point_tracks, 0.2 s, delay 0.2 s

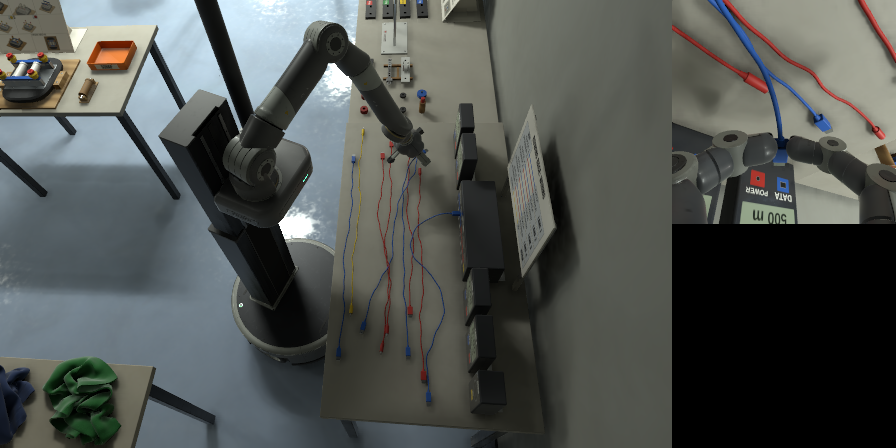R 318 -269 1796, 41 20 89, -56 -72 42, 7, tips 0 -18 159, 30 126 156, 0 12 161, -30 124 158. Base. Camera 1507, -8 -51 -86
0: (408.7, 142.6, 1.689)
1: (419.3, 155.8, 1.790)
2: (414.9, 151.2, 1.802)
3: (0.000, -0.018, 0.159)
4: (0.030, 0.126, 0.156)
5: (0.000, 0.012, 0.161)
6: (-0.030, 0.124, 0.158)
base: (0.000, 0.000, 0.000)

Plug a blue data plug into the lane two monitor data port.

0: (411.2, 139.7, 1.690)
1: (423.3, 155.6, 1.784)
2: (421.3, 151.7, 1.793)
3: (0.000, 0.001, 0.146)
5: (0.000, -0.016, 0.141)
6: (-0.030, 0.128, 0.154)
